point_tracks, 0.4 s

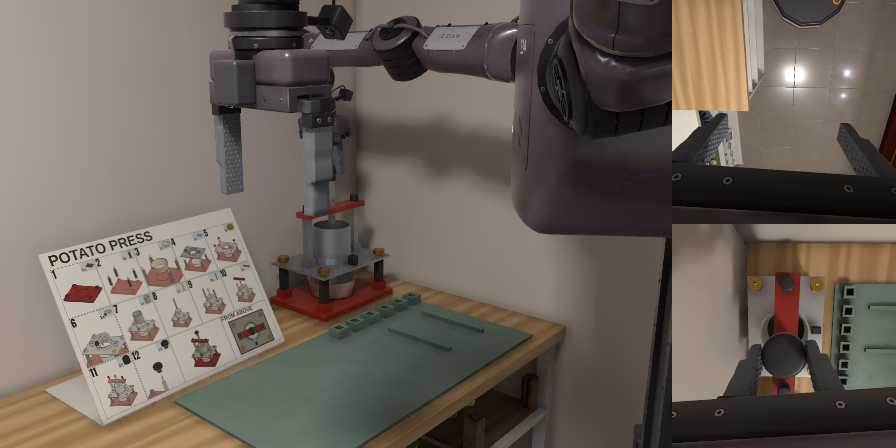R -12 -129 1606, 15 88 44, 80 15 -58, 42. L -57 -30 626, 1 97 26, 68 18 -71, 110. Base. Camera 615, -1 -97 -26
0: (321.2, 116.1, 1.553)
1: (319.1, 164.9, 1.624)
2: (340.8, 167.8, 1.588)
10: (265.7, 49.4, 0.595)
11: (319.5, 200.5, 0.580)
12: (228.1, 178.6, 0.672)
base: (0.000, 0.000, 0.000)

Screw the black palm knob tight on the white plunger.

0: (320.8, 116.6, 1.556)
1: (316.6, 165.1, 1.631)
2: (343.3, 168.5, 1.585)
10: (267.4, 48.6, 0.596)
11: (321.0, 199.5, 0.581)
12: (229.5, 177.6, 0.673)
